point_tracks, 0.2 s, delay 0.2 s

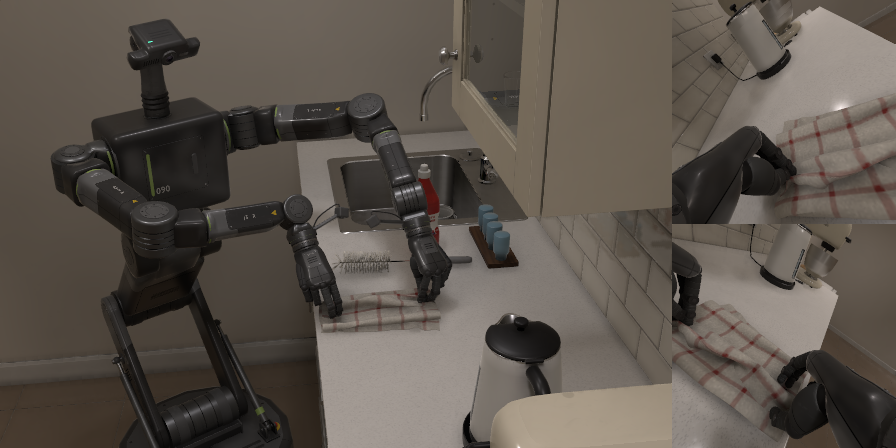R -10 181 1766, 21 86 47, 26 41 -87, 35, tips 15 24 124, 24 73 125, 7 74 124, -10 41 59, -21 40 54. L 196 164 1780, 0 91 42, -44 -37 82, 0, tips 15 -48 122, 23 -45 124, 5 -47 124, -10 -43 56, -22 -41 51. Base. Camera 1875, -4 -89 -45
0: (318.5, 259.4, 1.710)
1: (327.5, 298.7, 1.790)
2: (333.7, 311.1, 1.742)
3: (0.015, 0.024, 0.124)
4: (0.024, 0.073, 0.125)
5: (0.007, 0.074, 0.124)
6: (-0.010, 0.041, 0.059)
7: (-0.021, 0.040, 0.054)
10: (425.4, 248.2, 1.730)
11: (420.6, 294.5, 1.788)
12: (425.3, 298.5, 1.772)
13: (0.015, -0.048, 0.122)
14: (0.023, -0.045, 0.124)
15: (0.005, -0.047, 0.124)
16: (-0.010, -0.043, 0.056)
17: (-0.022, -0.041, 0.051)
base: (0.000, 0.000, 0.000)

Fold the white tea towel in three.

0: (318.6, 259.8, 1.710)
1: (327.5, 298.9, 1.791)
2: (333.9, 311.6, 1.742)
3: (0.015, 0.022, 0.124)
5: (0.007, 0.073, 0.125)
6: (-0.010, 0.041, 0.062)
7: (-0.021, 0.039, 0.057)
10: (426.1, 240.3, 1.705)
11: (421.1, 287.4, 1.763)
12: (425.9, 291.5, 1.747)
13: (0.020, -0.078, 0.105)
14: (0.017, -0.030, 0.116)
15: (0.004, -0.032, 0.114)
16: (-0.010, -0.043, 0.055)
17: (-0.021, -0.041, 0.052)
